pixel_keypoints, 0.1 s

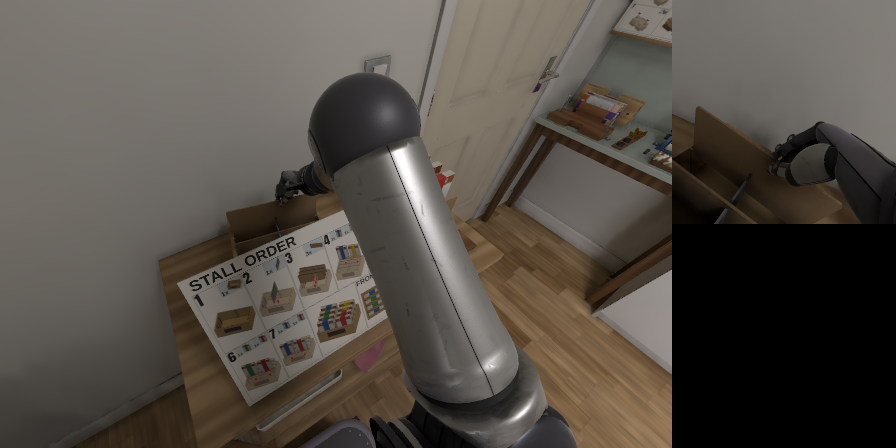R -134 -57 673, -44 64 63, -36 -77 53, 0, tips 13 33 105, 20 45 106, 5 44 105, -8 36 47. Base. Head -29 49. Camera 649, 0 -66 -75

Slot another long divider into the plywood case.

R460409503445470504443462504t502510496i499495498m500496498r500500500 B500500500
